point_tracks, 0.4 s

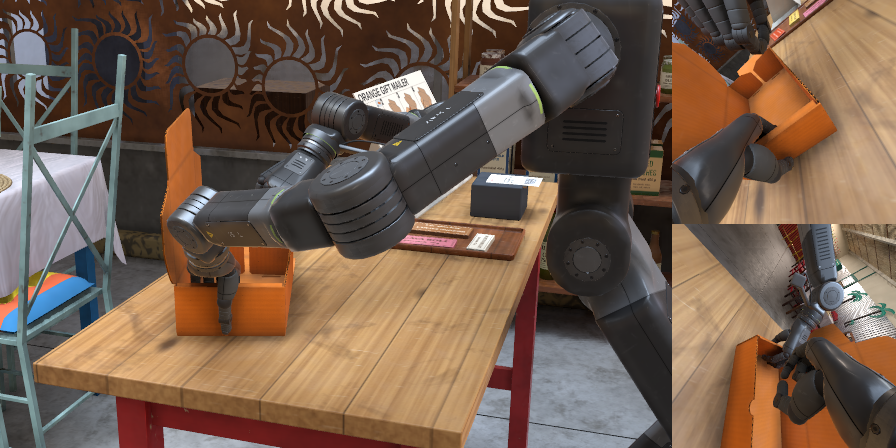R -92 21 1465, -33 89 32, -45 15 -88, 0, tips 18 35 107, 19 53 108, 6 44 74, -10 40 66, -22 39 59. L -166 151 1405, 0 96 29, -1 29 -96, 5, tips 15 -39 124, 21 -60 125, 5 -60 124, -12 -60 121, -28 -60 110. Base. Camera 574, 0 -96 -29
0: (301.1, 167.5, 1.427)
1: (280.2, 235.3, 1.474)
2: (273.8, 237.4, 1.457)
3: (0.018, 0.035, 0.107)
4: (0.019, 0.053, 0.108)
5: (0.006, 0.044, 0.074)
6: (-0.010, 0.040, 0.066)
7: (-0.022, 0.039, 0.059)
10: (223.2, 247.1, 1.370)
11: (224.8, 325.5, 1.393)
12: (226.9, 319.0, 1.417)
13: (0.015, -0.039, 0.124)
14: (0.021, -0.060, 0.125)
15: (0.005, -0.060, 0.124)
16: (-0.012, -0.060, 0.121)
17: (-0.028, -0.060, 0.110)
base: (0.000, 0.000, 0.000)

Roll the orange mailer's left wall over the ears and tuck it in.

0: (316.8, 185.8, 1.395)
1: (276.8, 244.1, 1.445)
2: (272.3, 247.1, 1.427)
3: (0.018, 0.041, 0.107)
4: (0.019, 0.052, 0.108)
7: (-0.021, 0.040, 0.059)
10: (223.7, 248.4, 1.371)
11: (225.6, 326.1, 1.396)
12: (227.3, 320.9, 1.416)
13: (0.016, -0.049, 0.120)
14: (0.021, -0.056, 0.123)
15: (0.005, -0.057, 0.123)
16: (-0.012, -0.058, 0.121)
